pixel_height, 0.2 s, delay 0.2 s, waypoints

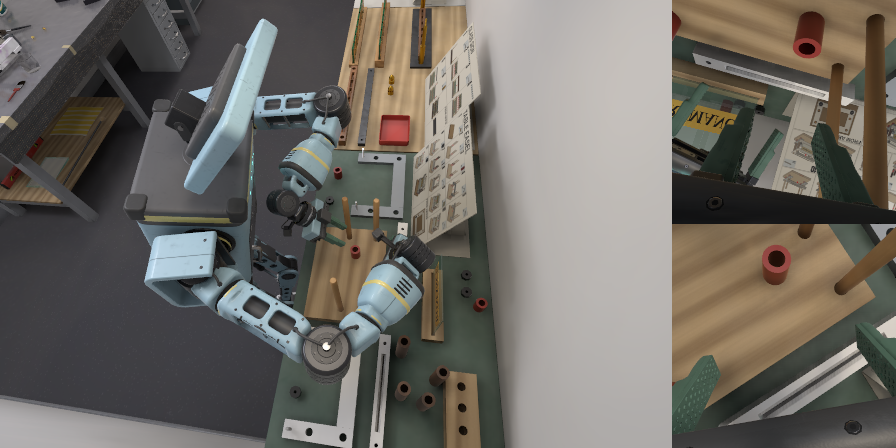R 49 950 454, -32 87 38, 47 -20 86, 109. L -69 901 514, 68 73 -8, 9 3 100, 47. Base. Camera 1084, -8 85 52, 100 9 0

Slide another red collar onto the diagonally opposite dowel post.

R382258135498500500500 L335242122502487495500 B500500500
